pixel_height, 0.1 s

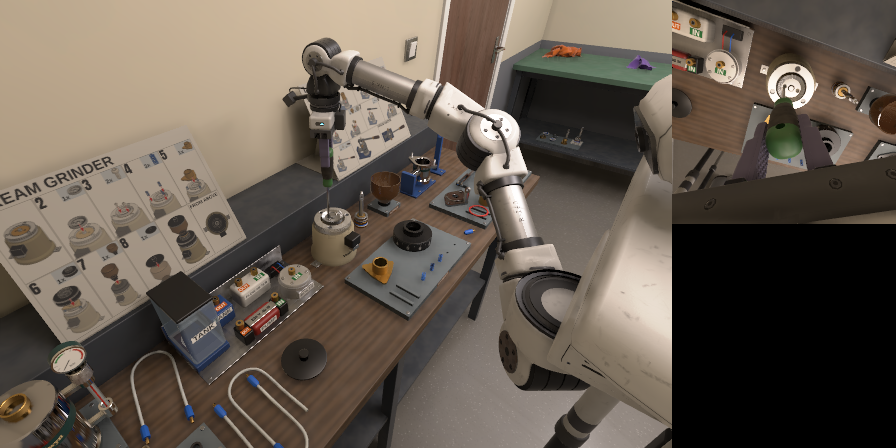R -31 408 793, 0 100 -1, 16 1 99, 31. Base. Camera 697, -1 61 79, 100 2 0

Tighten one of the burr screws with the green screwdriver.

R326159284500501499491 B500500500
